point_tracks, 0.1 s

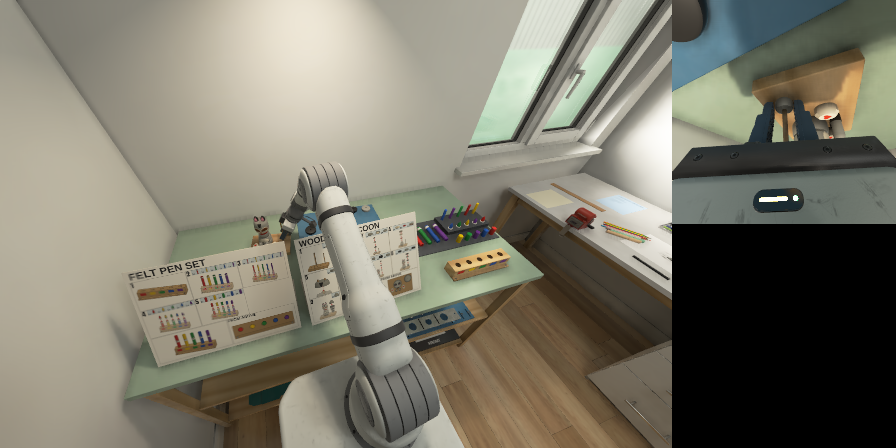R -234 47 1001, -46 61 65, -14 67 -73, 24. Base. Camera 755, 0 -73 -68
0: (291.7, 216.8, 0.923)
1: (284.2, 230.1, 1.017)
2: (281.2, 237.1, 0.985)
base: (0.000, 0.000, 0.000)

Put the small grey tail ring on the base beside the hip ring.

0: (291.7, 216.9, 0.924)
1: (284.6, 229.4, 1.022)
2: (280.7, 238.2, 0.981)
